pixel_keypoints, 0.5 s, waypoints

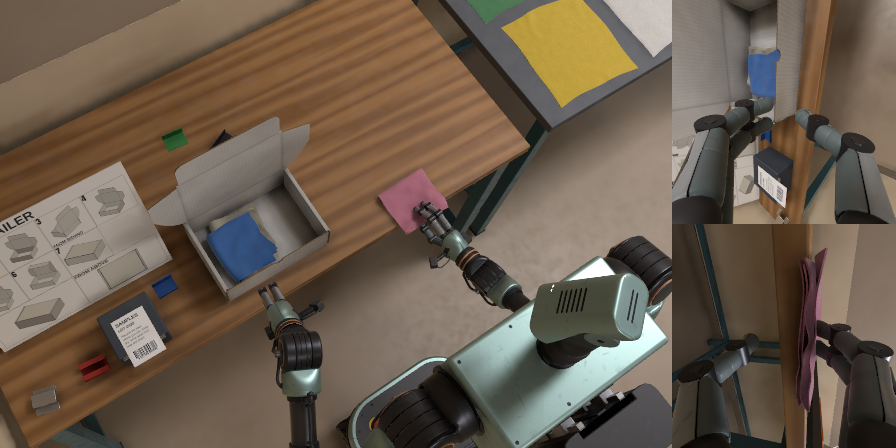R 217 -18 1855, -64 -63 43, -6 -52 -85, 53, tips 0 -35 146, 12 35 147, -12 36 147. L -130 163 1545, -28 -29 92, 38 84 38, 22, tips 0 21 145, 12 -19 147, -12 -19 146. Base. Camera 2476, 6 -37 -93

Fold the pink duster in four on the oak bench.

R618534496584499494586477498t500500500i500496499m500494500 L450649500441623499435603501t500501500i500500500m500500500 B500500500
